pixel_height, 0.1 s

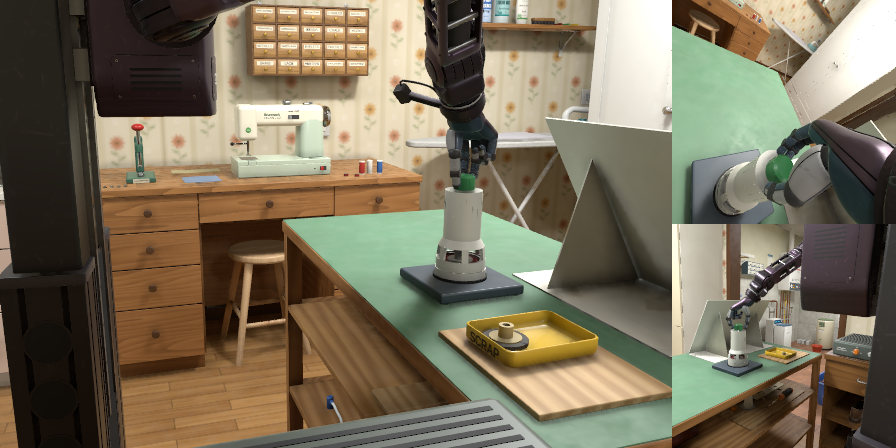R 196 159 974, 0 100 -1, 51 1 86, 35, tips 13 16 104, 20 63 105, 6 63 105, -9 34 55, -18 32 50. Base. Camera 334, 0 23 97, 100 0 0

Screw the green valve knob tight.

R464177177501478499500t500500500i500500500m500500500r500500500l500500500 B500500500
